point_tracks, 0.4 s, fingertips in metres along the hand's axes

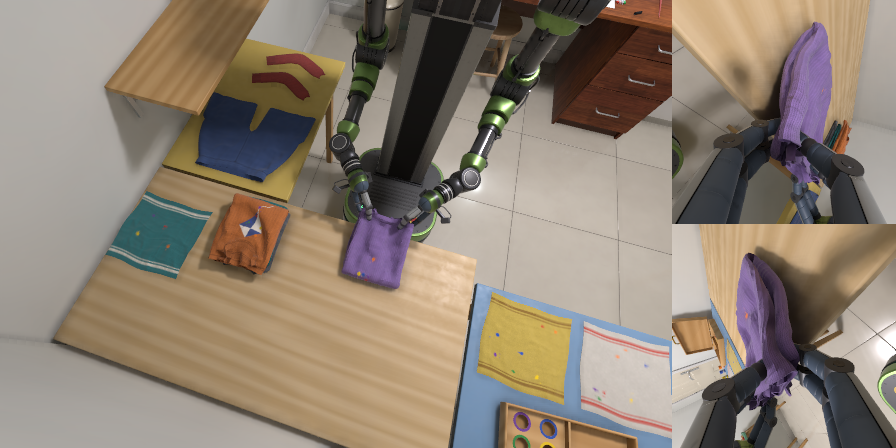R 102 -30 1123, 28 91 32, -26 -25 93, 3, tips 0 -13 146, 12 7 148, -12 6 148. L 219 5 1110, -65 63 43, -55 1 -84, 2, tips 0 13 147, 12 -8 148, -12 -5 148. Base. Camera 1081, 1 -40 -91
0: (356.5, 179.4, 1.085)
1: (367.2, 214.7, 1.113)
2: (364.9, 213.2, 1.134)
3 thumb: (0.000, -0.013, 0.146)
4 index: (0.012, 0.007, 0.148)
5 middle: (-0.012, 0.006, 0.148)
10: (431.0, 200.2, 1.058)
11: (401.2, 224.5, 1.100)
12: (403.8, 224.4, 1.119)
13 thumb: (0.000, 0.013, 0.147)
14 index: (0.012, -0.008, 0.148)
15 middle: (-0.012, -0.005, 0.148)
base: (0.000, 0.000, 0.000)

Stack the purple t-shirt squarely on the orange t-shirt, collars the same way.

0: (357.5, 178.7, 1.049)
1: (367.0, 214.0, 1.093)
2: (364.8, 211.8, 1.110)
3 thumb: (0.000, 0.000, 0.141)
4 index: (0.012, -0.003, 0.143)
5 middle: (-0.012, -0.004, 0.143)
10: (431.2, 199.6, 1.024)
11: (402.0, 224.2, 1.080)
12: (404.9, 223.5, 1.096)
13 thumb: (0.000, -0.002, 0.141)
14 index: (0.012, 0.004, 0.143)
15 middle: (-0.012, 0.007, 0.143)
